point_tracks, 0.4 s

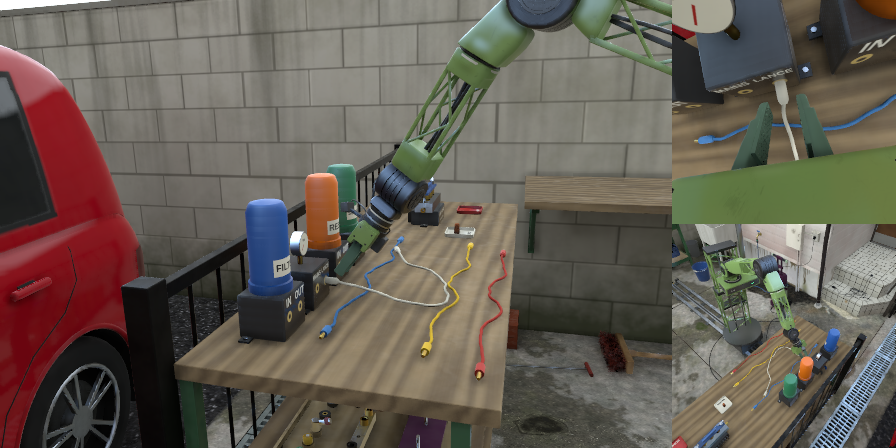R 11 110 1302, -54 79 30, 31 -15 94, 32. Base. Camera 492, -3 -97 -24
0: (368.8, 229.9, 1.266)
1: (336.3, 273.3, 1.278)
2: (343.1, 268.0, 1.327)
base: (0.000, 0.000, 0.000)

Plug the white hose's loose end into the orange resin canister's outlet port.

0: (375.2, 228.7, 1.258)
1: (339.7, 269.8, 1.274)
2: (346.2, 264.0, 1.323)
